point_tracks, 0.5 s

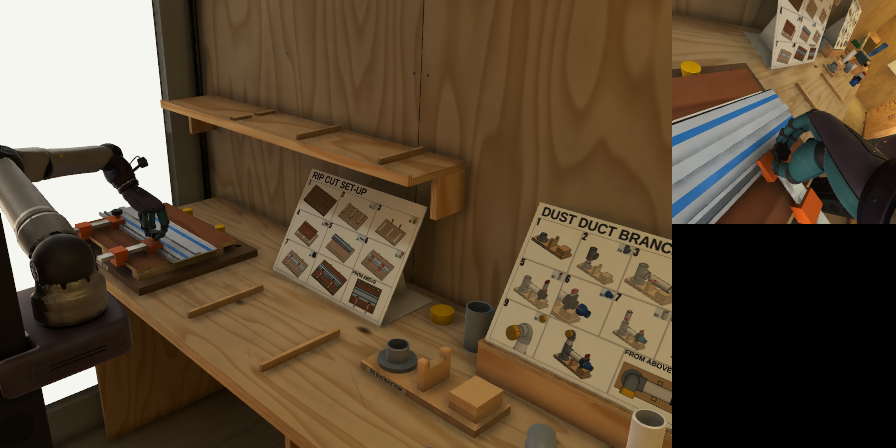R -502 24 1854, 1 93 38, 91 15 -39, 25, tips 14 26 125, 24 66 126, 6 65 125, -10 41 61, -21 40 55. Base. Camera 811, -1 -93 -37
0: (148.5, 190.8, 1.809)
1: (146.8, 230.6, 1.863)
2: (159.9, 233.1, 1.845)
3: (0.014, 0.026, 0.125)
4: (0.024, 0.066, 0.126)
5: (0.006, 0.065, 0.125)
6: (-0.010, 0.041, 0.061)
7: (-0.021, 0.040, 0.055)
base: (0.000, 0.000, 0.000)

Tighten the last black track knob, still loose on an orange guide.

0: (148.7, 190.8, 1.810)
1: (150.4, 230.6, 1.863)
2: (156.4, 233.3, 1.844)
3: (0.017, 0.031, 0.124)
4: (0.024, 0.063, 0.125)
5: (0.007, 0.065, 0.124)
